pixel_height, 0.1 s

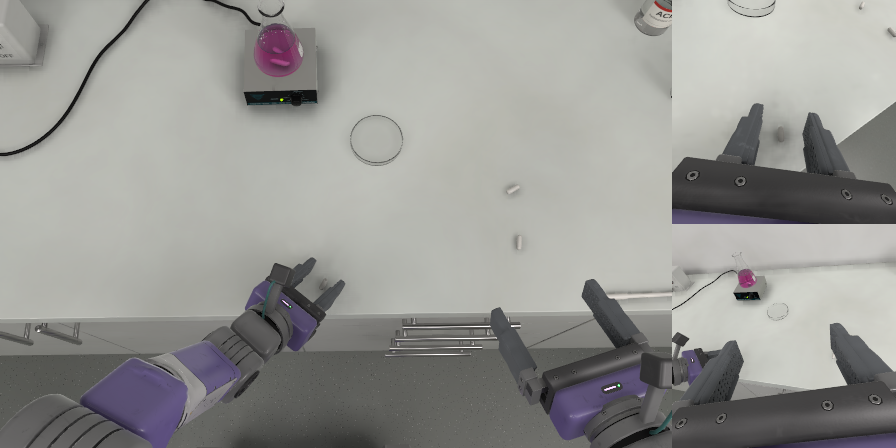R 215 624 116, -26 44 86, 96 1 29, 94. L -26 883 211, 50 61 62, 78 0 -63, 44. Camera 921, 0 95 32, 100 1 0

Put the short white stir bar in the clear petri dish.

R546309298 L321279038500500500500
